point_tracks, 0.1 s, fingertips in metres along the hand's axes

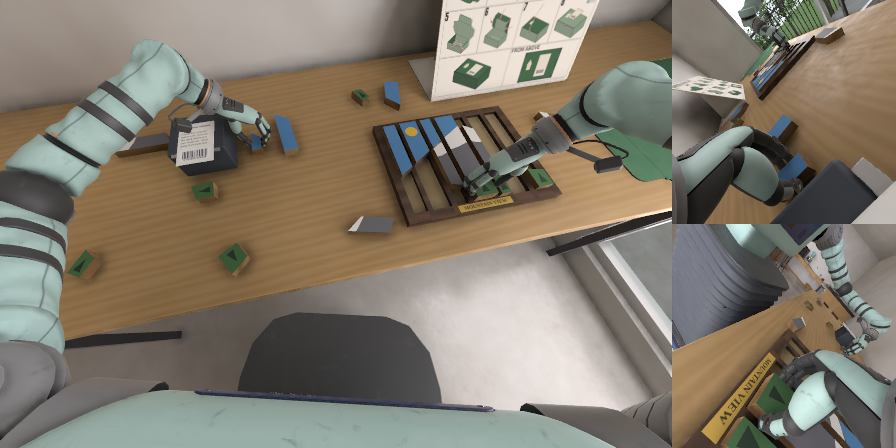R 312 -79 474, 3 40 92, -98 18 -5, 41, tips 13 11 105, 20 65 105, 5 65 105. L -197 -203 554, 1 41 91, -98 19 -7, 17, tips 12 -25 104, 20 -54 105, 6 -55 105. Base. Camera 1240, -1 -41 -91
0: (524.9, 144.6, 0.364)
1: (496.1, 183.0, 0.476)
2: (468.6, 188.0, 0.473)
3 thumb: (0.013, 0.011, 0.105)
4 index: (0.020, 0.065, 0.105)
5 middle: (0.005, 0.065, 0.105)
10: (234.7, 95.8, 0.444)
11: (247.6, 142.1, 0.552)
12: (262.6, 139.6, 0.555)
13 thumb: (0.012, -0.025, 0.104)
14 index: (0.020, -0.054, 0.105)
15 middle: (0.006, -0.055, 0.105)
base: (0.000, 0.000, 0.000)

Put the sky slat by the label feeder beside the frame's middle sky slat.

0: (525.8, 145.3, 0.364)
1: (496.3, 183.6, 0.476)
2: (468.5, 188.5, 0.472)
3 thumb: (0.013, 0.010, 0.105)
4 index: (0.020, 0.066, 0.105)
5 middle: (0.005, 0.067, 0.105)
10: (234.7, 96.0, 0.445)
11: (250.5, 141.7, 0.553)
12: (259.6, 140.2, 0.555)
13 thumb: (0.014, -0.039, 0.100)
14 index: (0.019, -0.046, 0.103)
15 middle: (0.005, -0.048, 0.102)
